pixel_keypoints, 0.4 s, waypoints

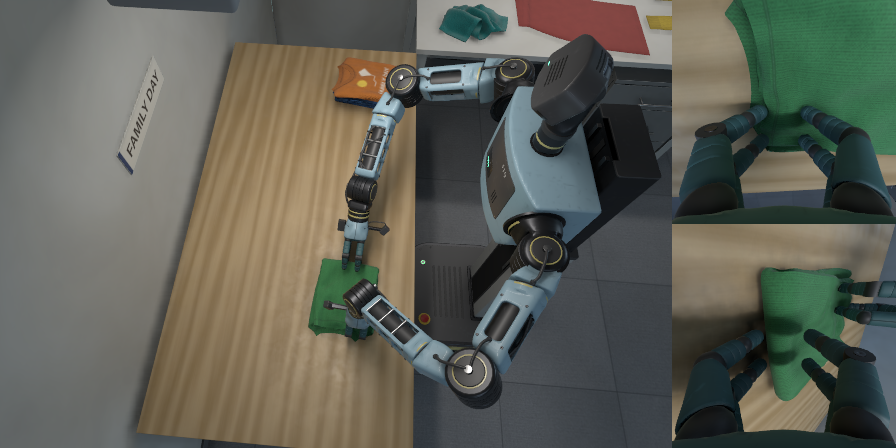R 46 108 1311, -11 92 38, -13 37 -92, 41, tips 18 -29 131, 19 28 131, -19 28 131, -19 -28 131. L 59 266 1239, 0 44 90, 17 -89 43, 34, tips 18 25 131, 19 -25 131, -19 -25 131, -19 25 131. Base. Camera 2039, 0 -44 -90

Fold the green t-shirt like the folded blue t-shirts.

R520496501516545504514561497t500500500i500500500m500500500r500500500 L522625500522627501519659499t500500500i500500500m500500500r500500500
